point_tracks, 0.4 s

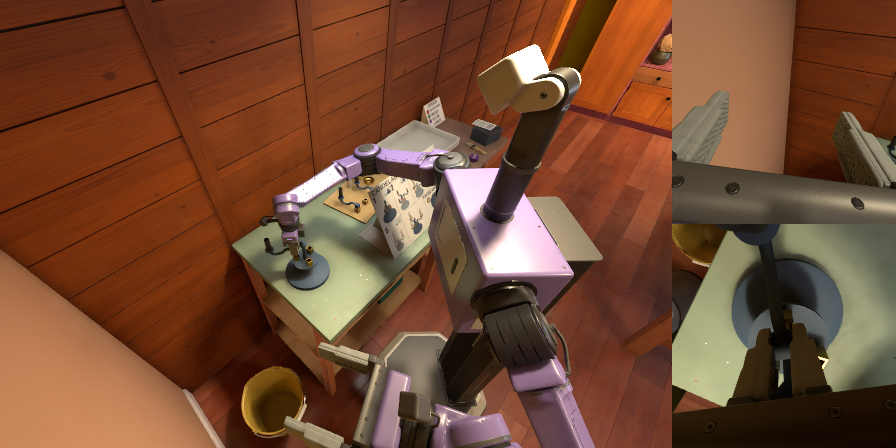R -147 89 1111, 4 69 73, -3 -73 69, 17. L -32 220 421, -93 -18 32, 36 -59 72, 94. Base. Camera 1001, -4 -69 -72
0: (288.9, 225.1, 1.024)
1: (293.5, 252.2, 1.098)
2: (294.1, 244.1, 1.124)
10: (400.1, 419.4, 0.383)
11: (327.5, 348.5, 0.462)
12: (292.1, 430.7, 0.380)
base: (0.000, 0.000, 0.000)

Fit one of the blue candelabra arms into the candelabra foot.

0: (289.2, 228.1, 1.035)
1: (294.0, 252.8, 1.115)
2: (294.3, 248.3, 1.129)
10: (397.8, 418.8, 0.384)
11: (325.8, 348.2, 0.463)
12: (290.0, 430.2, 0.381)
